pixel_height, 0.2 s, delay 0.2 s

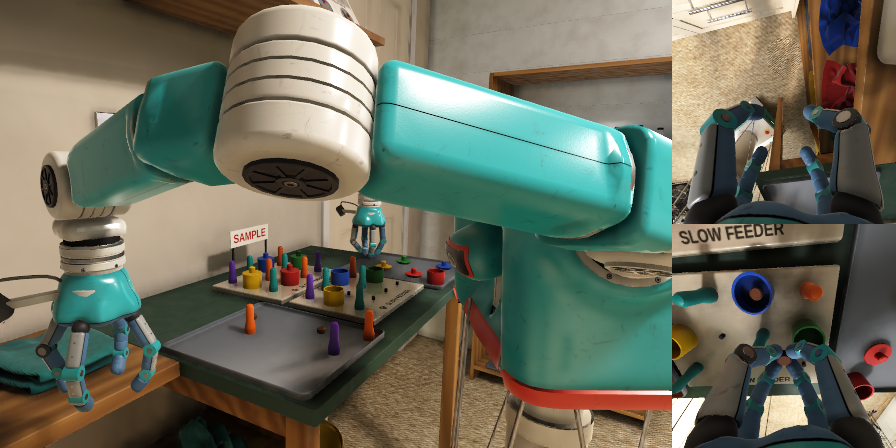R 86 266 1130, 0 100 0, 98 0 20, 11, tips 0 -12 123, 12 0 123, 0 13 123, -12 0 122. L -251 252 453, 0 100 0, -100 0 -5, 60, tips 0 37 123, 37 0 123, 0 -37 123, -37 0 123. Base. Camera 363, 0 16 99, 100 -1 0

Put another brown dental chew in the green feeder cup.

R374260073500500500489t500509495i487500493m500487492r513500493 L101380111500500500501t500501500i501500500m500500500r500500500 B500500500
